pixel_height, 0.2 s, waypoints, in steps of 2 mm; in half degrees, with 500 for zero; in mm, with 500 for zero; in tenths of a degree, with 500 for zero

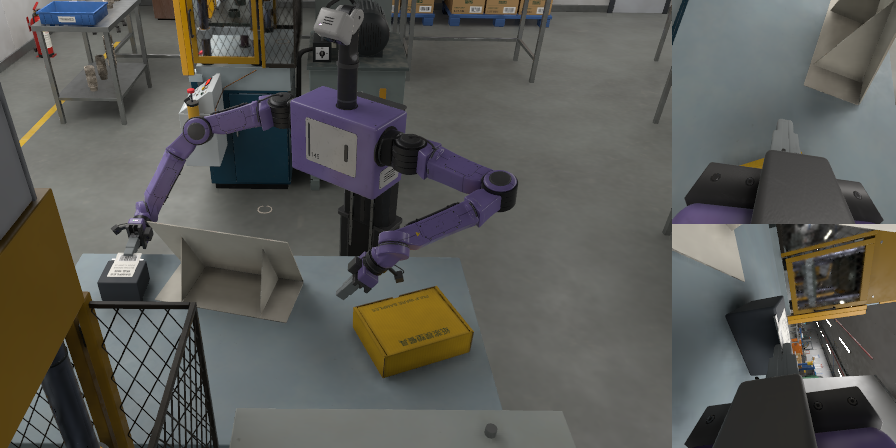R -637 1149 1496, -2 11 -99, 0 -99 -11, 0. L 33 1049 1206, -60 80 4, 5 -1 100, 0. Base. Camera 2047, 1 56 83, 100 -1 0

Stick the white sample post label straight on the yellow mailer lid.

R129254448502499500499 L341292499500500501501 B500500500
